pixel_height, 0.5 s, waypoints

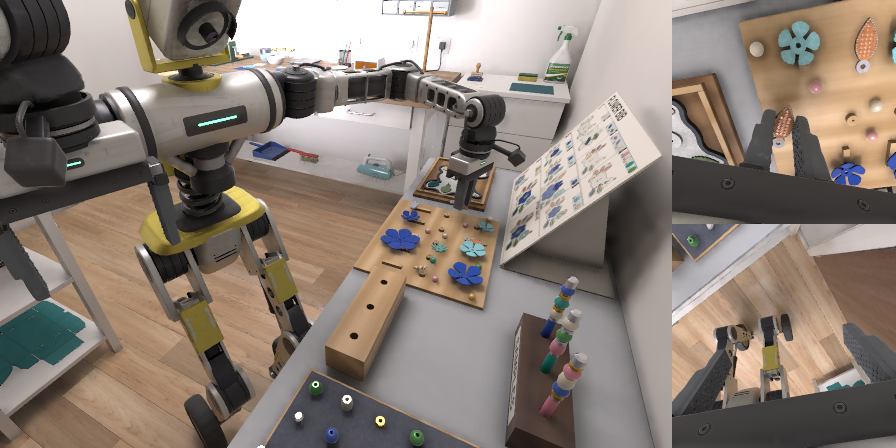R -227 220 272, 0 100 0, -73 0 -68, 110. L 292 407 699, -1 100 0, -76 -1 -65, 19. Base. Camera 457, 0 56 83, 100 0 0

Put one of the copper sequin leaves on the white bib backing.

R109255238 L463178070500439500490 B500500500
